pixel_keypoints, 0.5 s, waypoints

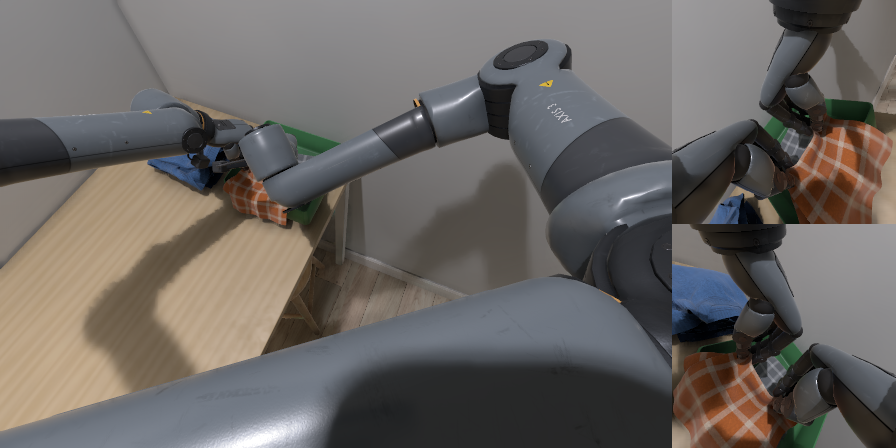R -126 -118 696, 0 45 89, -2 -89 45, 0, tips 16 38 124, 24 52 125, 6 51 124, -13 48 121. L -202 -140 710, 0 47 89, -74 59 -31, 0, tips 16 -38 124, 24 -54 125, 6 -53 127, -13 -48 121. Base. Camera 668, 0 -46 -89

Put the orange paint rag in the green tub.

R449343555454410536454402538t504528487i499482492m500493497r500500500 L413328555418397534427390540t504470487i498516493m500514493r500500500
